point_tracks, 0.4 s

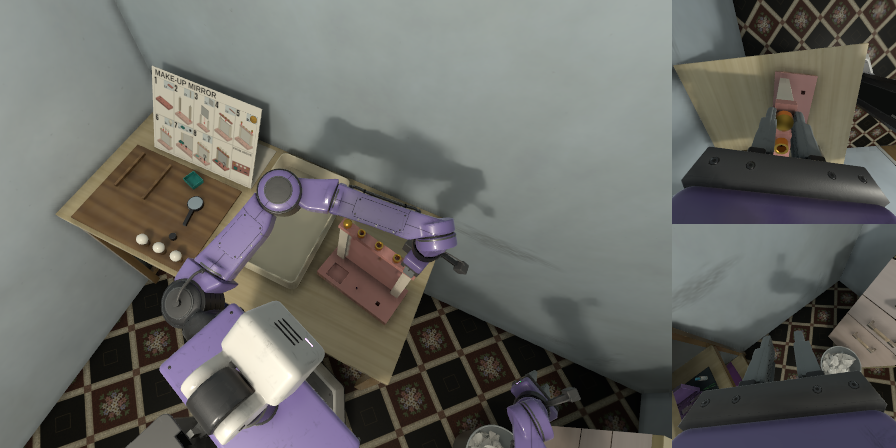R 521 410 950, 54 -4 84, 58 74 -33, 30. L 200 114 955, -5 44 89, -67 65 -36, 24. Base. Camera 1935, 4 -44 -89
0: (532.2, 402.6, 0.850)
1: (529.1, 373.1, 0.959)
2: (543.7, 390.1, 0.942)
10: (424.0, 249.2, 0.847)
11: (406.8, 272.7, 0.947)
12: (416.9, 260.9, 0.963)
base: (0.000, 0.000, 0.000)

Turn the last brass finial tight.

10: (424.1, 249.3, 0.847)
11: (404.7, 265.5, 0.955)
12: (419.2, 268.1, 0.954)
